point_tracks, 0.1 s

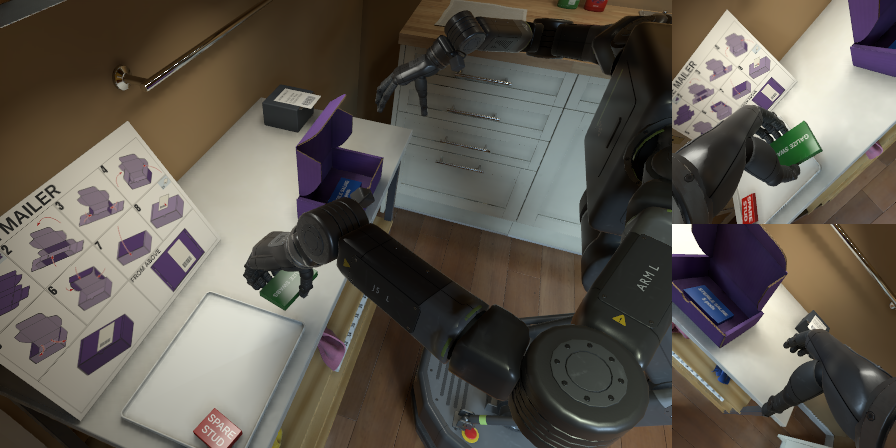R 167 -290 1121, -7 70 71, -99 -12 2, 96, tips 15 -9 124, 21 102 125, 4 103 126, -13 103 121, -27 101 104. L -83 95 746, -2 71 70, 82 41 -40, 50, tips 15 -12 124, 21 -77 126, 4 -77 125, -13 -77 122, -28 -73 109. Base. Camera 1539, 2 -71 -70
0: (410.6, 62.1, 1.036)
1: (424.5, 110.5, 1.120)
2: (378.6, 105.3, 1.122)
3: (0.015, -0.009, 0.124)
4: (0.021, 0.102, 0.125)
5: (0.004, 0.103, 0.126)
6: (-0.013, 0.103, 0.121)
7: (-0.027, 0.101, 0.104)
10: (280.4, 229.3, 0.662)
11: (301.8, 289.6, 0.732)
12: (269.7, 270.3, 0.760)
13: (0.015, -0.012, 0.124)
14: (0.021, -0.077, 0.126)
15: (0.004, -0.077, 0.125)
16: (-0.013, -0.077, 0.122)
17: (-0.028, -0.073, 0.109)
base: (0.000, 0.000, 0.000)

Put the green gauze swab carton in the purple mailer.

0: (410.6, 62.1, 1.037)
1: (424.4, 110.5, 1.120)
2: (378.6, 105.2, 1.122)
3: (0.015, -0.008, 0.125)
6: (-0.013, 0.102, 0.121)
7: (-0.028, 0.102, 0.104)
10: (306.1, 202.2, 0.702)
11: (321.6, 258.6, 0.778)
12: (295.3, 246.5, 0.797)
13: (0.015, -0.025, 0.123)
14: (0.021, -0.068, 0.125)
15: (0.004, -0.073, 0.124)
16: (-0.013, -0.074, 0.122)
